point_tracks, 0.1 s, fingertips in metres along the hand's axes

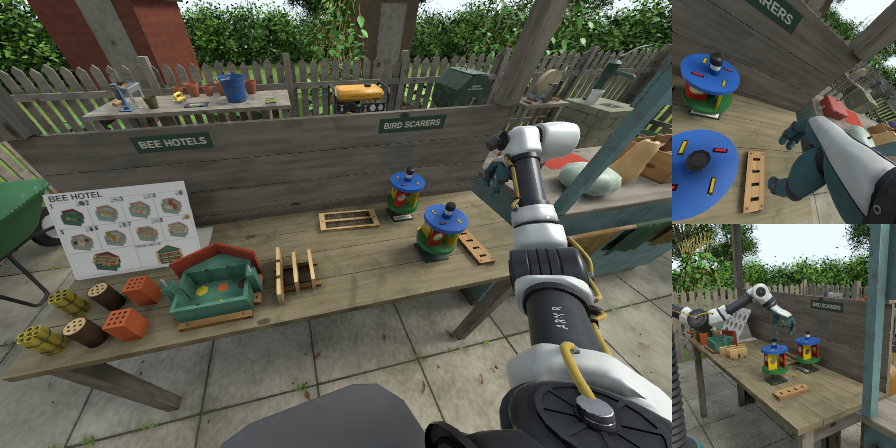R 486 -113 706, -1 73 68, 25 -66 71, 51, tips 14 14 124, 24 80 125, 6 80 126, -10 40 66, -21 39 60. Base. Camera 689, 0 -73 -68
0: (509.8, 150.8, 0.624)
1: (491.9, 193.3, 0.681)
2: (486.5, 181.1, 0.731)
3 thumb: (0.014, 0.014, 0.124)
4 index: (0.024, 0.080, 0.125)
5 middle: (0.006, 0.080, 0.126)
6 ring: (-0.010, 0.040, 0.066)
7 little: (-0.021, 0.039, 0.060)
base: (0.000, 0.000, 0.000)

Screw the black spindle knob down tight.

done
